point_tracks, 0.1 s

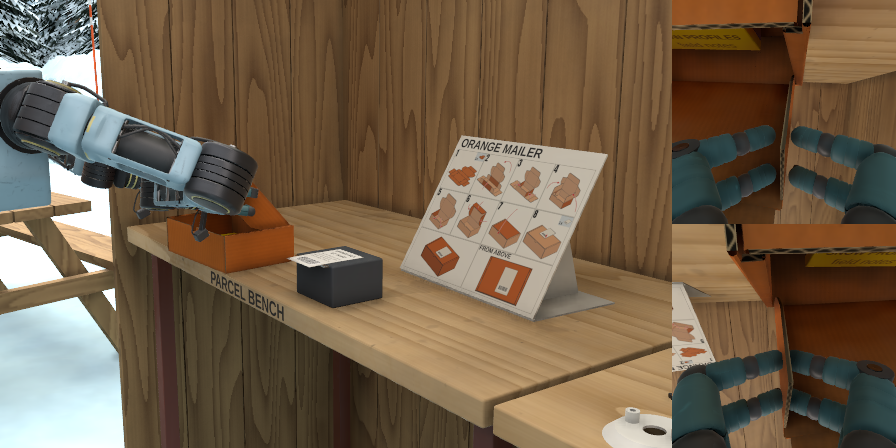R -169 -50 1658, 72 5 70, -68 -19 71, 0, tips 19 -6 109, 19 7 109, -19 7 107, -19 -7 107. L -311 -86 1828, 84 13 52, -51 -14 85, 11, tips 19 13 108, 19 -14 110, -19 -14 108, -19 12 106. Base. Camera 1289, 0 -98 -20
0: (202.8, 194.1, 1.574)
1: (254.7, 199.2, 1.651)
2: (248.7, 197.5, 1.665)
3: (0.019, -0.006, 0.109)
4: (0.019, 0.007, 0.109)
5: (-0.019, 0.007, 0.107)
6: (-0.019, -0.007, 0.107)
10: (144.6, 176.1, 1.765)
11: (193.8, 184.1, 1.841)
12: (198.8, 185.4, 1.815)
13: (0.019, 0.013, 0.108)
14: (0.019, -0.014, 0.110)
15: (-0.019, -0.014, 0.108)
16: (-0.019, 0.012, 0.106)
base: (0.000, 0.000, 0.000)

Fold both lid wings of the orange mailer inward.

0: (203.4, 194.8, 1.576)
1: (255.2, 200.8, 1.652)
2: (249.3, 199.1, 1.666)
3: (0.019, -0.001, 0.104)
4: (0.019, -0.001, 0.099)
5: (-0.019, 0.000, 0.102)
6: (-0.019, -0.004, 0.108)
10: (133.2, 167.8, 1.724)
11: (179.4, 179.9, 1.815)
12: (189.0, 184.3, 1.769)
13: (0.019, 0.029, 0.110)
14: (0.019, -0.027, 0.111)
15: (-0.019, -0.027, 0.110)
16: (-0.019, 0.026, 0.111)
